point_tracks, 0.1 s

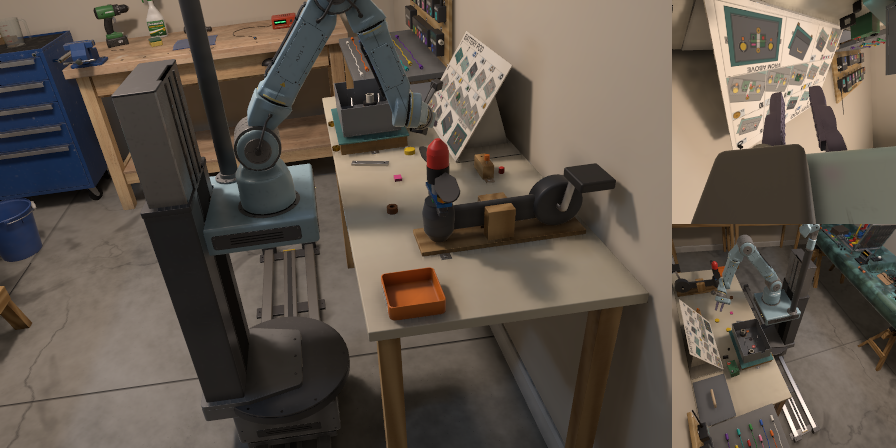R 267 -281 1520, 48 0 88, -85 -24 46, 24. Base. Camera 1539, -11 -85 -52
0: (416.0, 114.0, 1.415)
1: (438.6, 123.0, 1.510)
2: (423.7, 120.4, 1.530)
base: (0.000, 0.000, 0.000)

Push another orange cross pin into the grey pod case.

0: (415.3, 124.8, 1.412)
1: (448.3, 129.4, 1.483)
2: (435.3, 125.5, 1.511)
